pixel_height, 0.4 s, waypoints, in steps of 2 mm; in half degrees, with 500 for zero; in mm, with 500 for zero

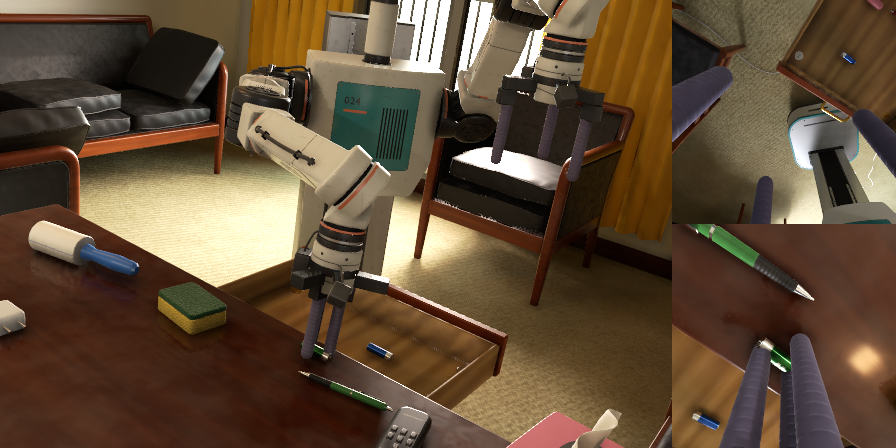R 38 533 894, -9 99 -11, -62 -14 -78, 22. L 347 269 1075, 0 100 0, -99 0 -12, 116. Camera 1333, 4 36 93, 99 -12 0

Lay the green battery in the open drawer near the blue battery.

R318325418500500500496 L536159532500500500500
